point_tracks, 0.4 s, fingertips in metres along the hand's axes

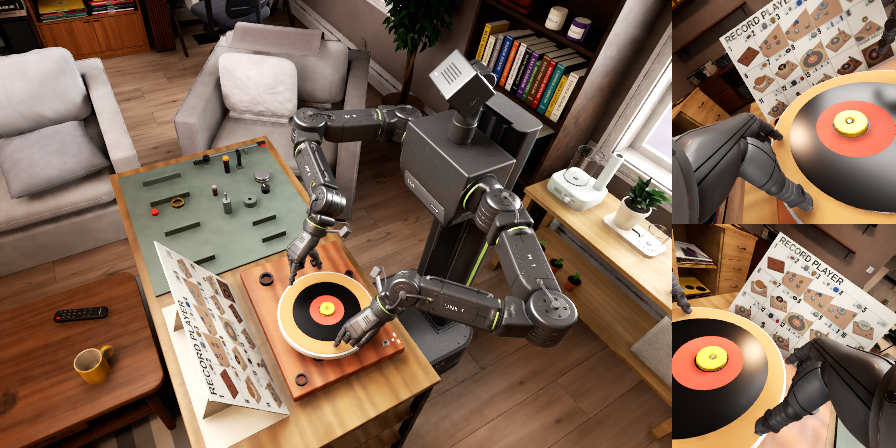R -80 129 1140, 6 79 61, -80 41 -45, 54, tips 13 -6 104, 12 84 105, 5 37 62, -8 34 56, -18 33 50. L 36 266 1064, -18 55 82, 79 -41 45, 53, tips 13 6 105, 13 -84 105, 5 -37 62, -8 -33 55, -18 -33 50. Base. Camera 1067, 6 -69 -73
0: (299.2, 237.3, 1.066)
1: (315.8, 266.6, 1.156)
2: (292.2, 279.6, 1.123)
3 thumb: (0.013, -0.006, 0.104)
4 index: (0.012, 0.084, 0.105)
5 middle: (0.005, 0.037, 0.062)
6 ring: (-0.008, 0.034, 0.056)
7 little: (-0.018, 0.033, 0.050)
10: (361.3, 314.4, 0.966)
11: (361.4, 325.3, 1.081)
12: (337.9, 341.3, 1.047)
13 thumb: (0.013, 0.006, 0.105)
14 index: (0.013, -0.084, 0.105)
15 middle: (0.005, -0.037, 0.062)
16 ring: (-0.008, -0.033, 0.055)
17 little: (-0.018, -0.033, 0.050)
base: (0.000, 0.000, 0.000)

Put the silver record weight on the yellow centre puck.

0: (299.2, 237.2, 1.066)
1: (317.1, 265.7, 1.158)
2: (290.7, 280.4, 1.121)
3 thumb: (0.013, -0.010, 0.103)
4 index: (0.018, 0.088, 0.104)
5 middle: (0.004, 0.056, 0.095)
7 little: (-0.017, 0.033, 0.050)
10: (361.4, 314.3, 0.966)
11: (361.4, 325.2, 1.081)
12: (337.9, 341.2, 1.047)
14 index: (0.012, -0.084, 0.105)
16 ring: (-0.008, -0.034, 0.055)
17 little: (-0.017, -0.033, 0.049)
